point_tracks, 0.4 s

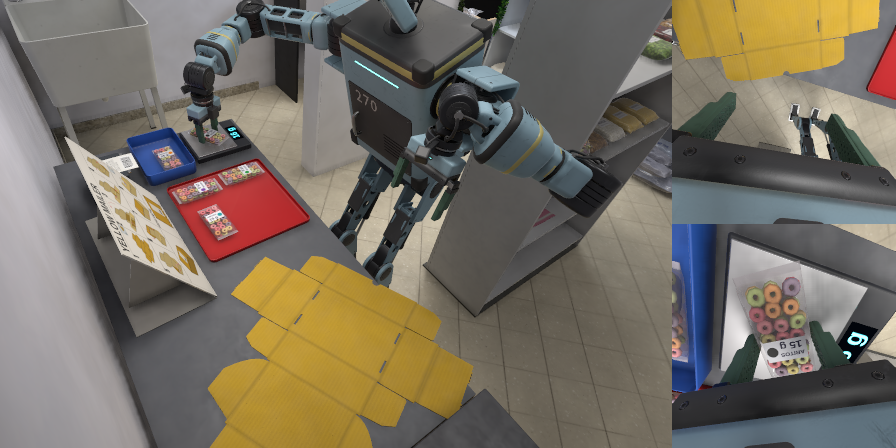R -431 -303 1395, -9 70 71, 42 -62 66, 60. L 170 -56 876, -25 75 61, -62 -61 49, 110. Base. Camera 1734, 9 -69 -72
0: (202.4, 101.3, 1.310)
1: (199.8, 139.2, 1.369)
2: (214.6, 127.8, 1.422)
10: (437.8, 147.8, 0.803)
11: (393.8, 179.7, 0.908)
12: (437.9, 214.9, 0.844)
base: (0.000, 0.000, 0.000)

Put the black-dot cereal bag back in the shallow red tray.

0: (201.6, 96.8, 1.299)
1: (201.5, 133.5, 1.366)
2: (211.8, 125.6, 1.403)
10: (437.6, 147.7, 0.803)
11: (393.7, 179.6, 0.908)
12: (437.8, 214.9, 0.844)
